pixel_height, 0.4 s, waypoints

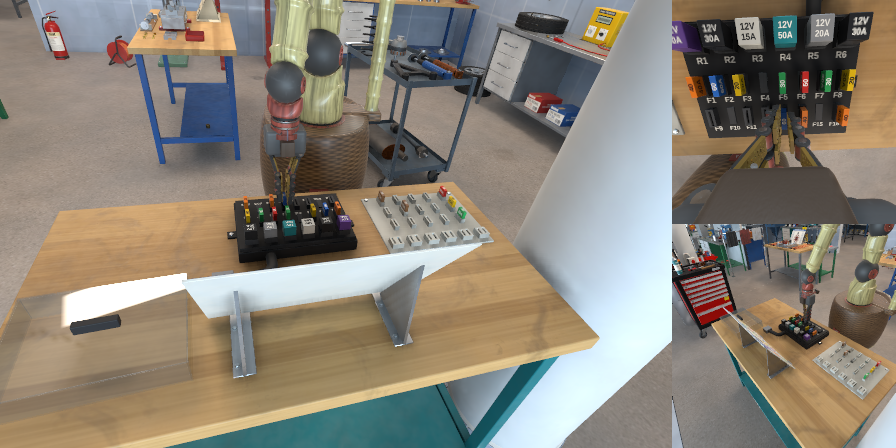R -85 529 788, -1 100 -1, -96 -1 -26, 8. Camera 606, 5 61 79, 100 -9 0

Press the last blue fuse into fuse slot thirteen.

R283197065500500500492
